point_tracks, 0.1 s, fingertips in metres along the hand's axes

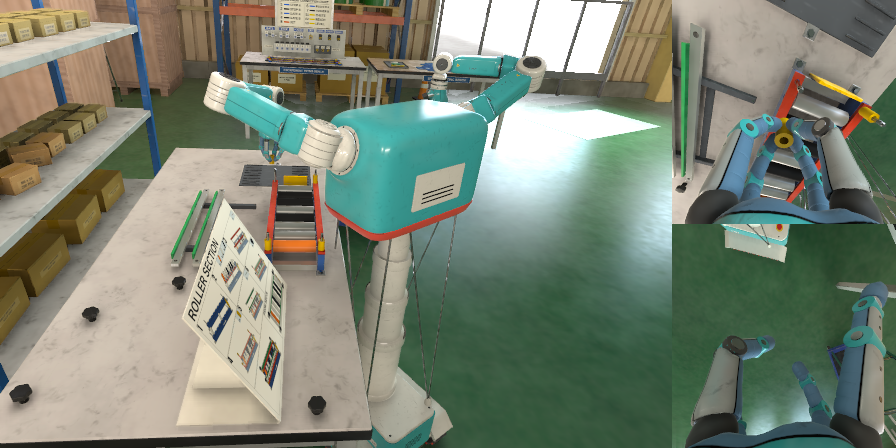R 368 -390 1634, -7 86 50, -7 -50 86, 32, tips 0 -23 123, 92 0 112, 0 23 123, -94 0 111. L -228 -236 1518, -6 87 49, 31 -45 84, 13, tips 0 13 123, 12 0 123, 0 -13 123, -13 0 123. Base. Camera 1586, 6 -87 -49
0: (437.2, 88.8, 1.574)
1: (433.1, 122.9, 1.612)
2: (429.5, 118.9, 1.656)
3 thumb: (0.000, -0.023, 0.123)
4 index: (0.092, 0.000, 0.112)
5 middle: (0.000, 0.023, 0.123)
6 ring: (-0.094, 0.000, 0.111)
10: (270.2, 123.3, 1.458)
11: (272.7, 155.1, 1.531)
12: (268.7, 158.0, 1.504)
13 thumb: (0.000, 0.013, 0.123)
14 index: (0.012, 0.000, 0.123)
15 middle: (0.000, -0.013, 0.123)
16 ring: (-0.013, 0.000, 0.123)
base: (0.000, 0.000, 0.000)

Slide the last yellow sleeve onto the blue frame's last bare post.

0: (437.2, 88.8, 1.574)
1: (433.2, 122.9, 1.611)
2: (429.5, 118.9, 1.656)
3 thumb: (0.000, -0.022, 0.123)
4 index: (0.096, 0.000, 0.108)
6 ring: (-0.097, 0.000, 0.108)
10: (275.2, 122.5, 1.479)
11: (276.7, 154.4, 1.547)
12: (274.3, 156.2, 1.530)
13 thumb: (0.000, 0.002, 0.117)
14 index: (-0.004, 0.001, 0.113)
15 middle: (0.000, 0.002, 0.114)
16 ring: (0.003, 0.001, 0.114)
